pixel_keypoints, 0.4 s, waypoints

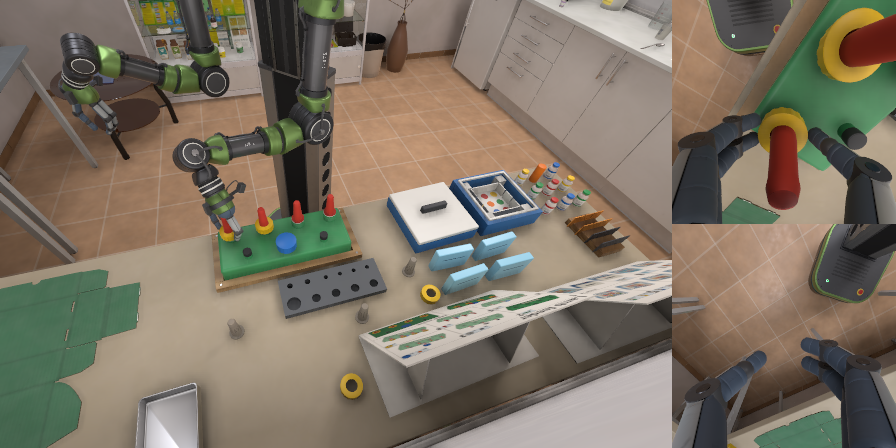R -735 -304 984, -4 63 78, 99 14 -6, 37, tips 0 -28 146, 12 27 147, -12 26 147. L -305 17 895, -5 63 77, 74 54 -40, 51, tips 0 35 145, 12 -33 147, -12 -34 146. Base. Camera 814, 4 -63 -78

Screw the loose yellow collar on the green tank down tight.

R244300500257353500276356500t500499500i500500500m500500500 L383464500399514505388500495t500485497i500512498m500512498 B500500500
